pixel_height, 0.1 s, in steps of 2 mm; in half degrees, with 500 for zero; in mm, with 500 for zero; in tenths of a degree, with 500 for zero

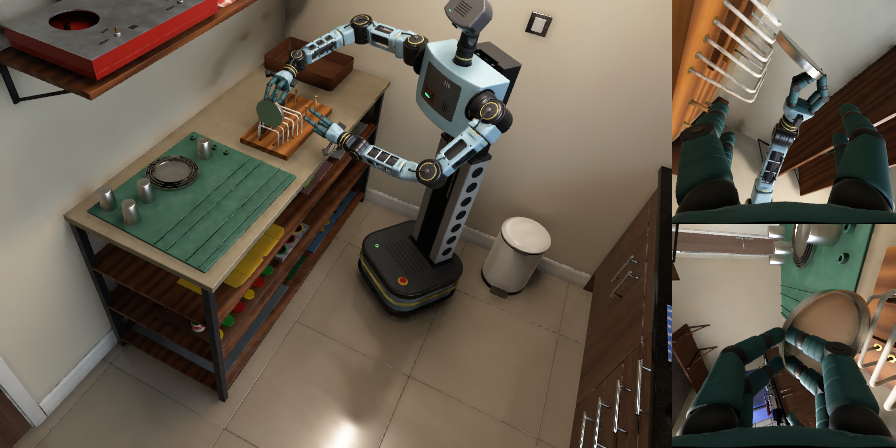R -148 1071 1678, -41 32 -86, 15 95 28, 0, tips 18 -6 130, 19 7 130, -19 8 131, -19 -6 130. L 22 1127 1640, -80 -10 59, -31 -78 -55, 112, tips 19 66 131, 19 -66 131, -19 -66 131, -19 66 131. Base. Camera 2128, 7 72 69, 100 -10 0

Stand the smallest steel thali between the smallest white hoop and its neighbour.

R270099527t500512494i501475484m501482491r501520488 B500500500
